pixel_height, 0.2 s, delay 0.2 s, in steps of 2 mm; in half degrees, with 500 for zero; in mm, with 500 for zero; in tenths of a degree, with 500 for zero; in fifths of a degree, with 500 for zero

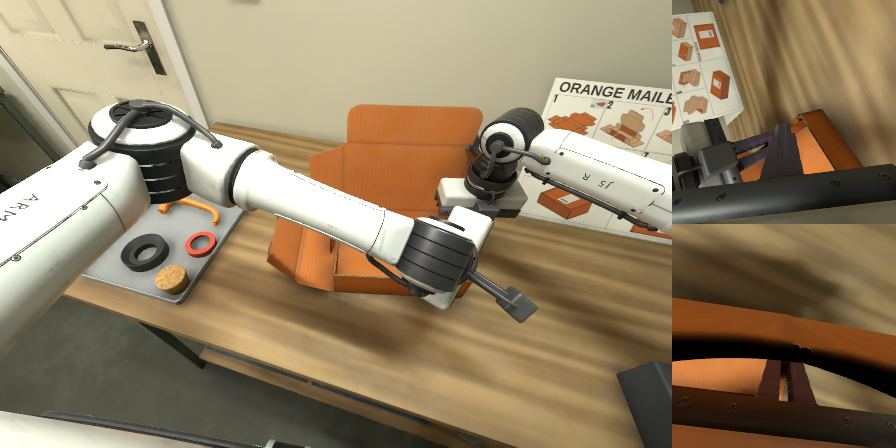R 242 463 344, 1 100 1, 100 -1 -6, 10. L 231 408 275, 53 72 46, -41 69 -60, 0. Base. Head 9 49. Camera 1297, 0 75 66, 100 0 0

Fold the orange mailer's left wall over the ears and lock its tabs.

R451247416499500500498 L435237469495512515515 B500500500 E500500
